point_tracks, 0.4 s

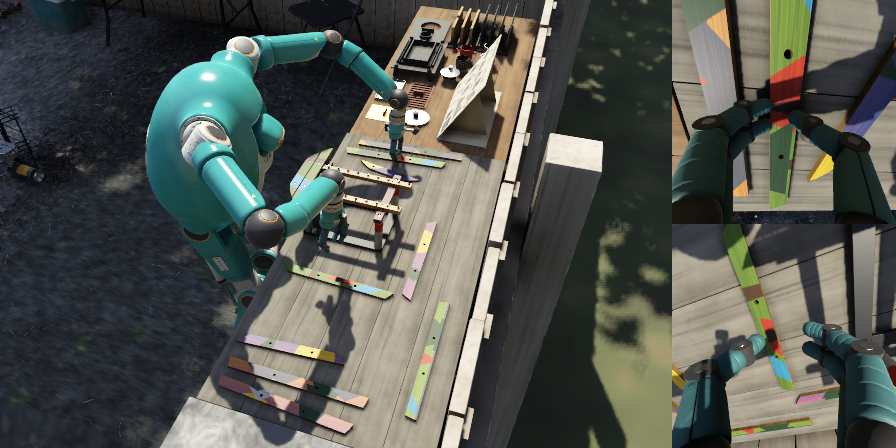R -11 58 1827, 0 74 68, 56 -56 61, 38, tips 0 -28 145, 12 27 147, -12 27 147. L 219 -256 2293, 1 76 65, -28 63 -73, 16, tips 0 13 143, 12 -20 146, -12 -20 146. Base. Camera 2134, -2 -73 -69
0: (331.0, 212.4, 1.746)
1: (325.8, 248.5, 1.809)
2: (336.9, 237.0, 1.845)
3: (0.000, -0.028, 0.145)
4: (0.012, 0.027, 0.147)
5: (-0.012, 0.027, 0.147)
10: (395.5, 126.5, 2.215)
11: (392.7, 156.8, 2.280)
12: (394.7, 151.6, 2.307)
13: (0.000, 0.013, 0.143)
14: (0.012, -0.020, 0.146)
15: (-0.012, -0.020, 0.146)
base: (0.000, 0.000, 0.000)

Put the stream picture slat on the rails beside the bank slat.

0: (335.0, 243.1, 1.754)
1: (332.5, 278.2, 1.817)
2: (339.8, 264.3, 1.856)
3: (0.000, -0.029, 0.146)
5: (-0.012, 0.027, 0.146)
10: (395.3, 127.7, 2.218)
11: (392.7, 156.9, 2.288)
12: (393.9, 153.7, 2.304)
13: (0.000, -0.014, 0.127)
14: (0.012, 0.004, 0.136)
15: (-0.012, 0.004, 0.136)
